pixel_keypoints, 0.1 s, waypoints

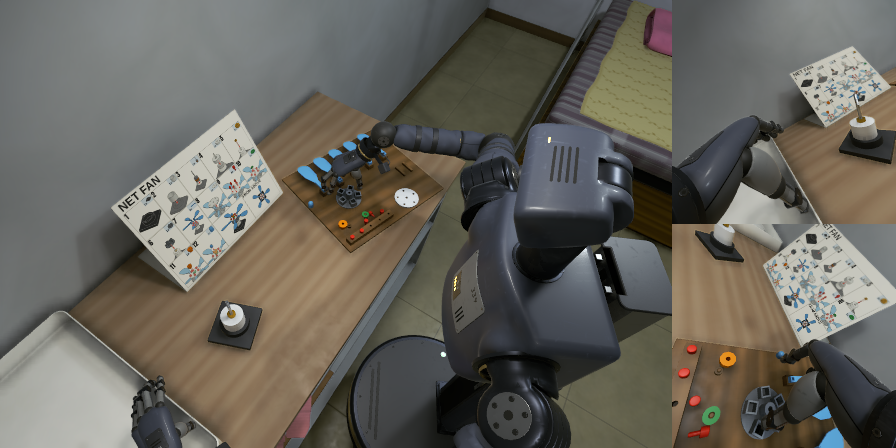R 22 -113 1293, -5 58 81, -98 11 -14, 87, tips 15 -6 125, 23 92 128, 6 100 126, -10 40 66, -22 39 59. L -336 375 862, -14 0 99, 58 81 8, 96, tips 15 12 123, 21 -106 124, 4 -106 125, -13 -107 122, -28 -104 102. Base. Camera 1088, 5 -57 -82

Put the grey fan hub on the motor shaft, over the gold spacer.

R513404516529440514492445515t500500500i500505498m500500500r500500500l500500500 L322808500355799499321734500 B500500500
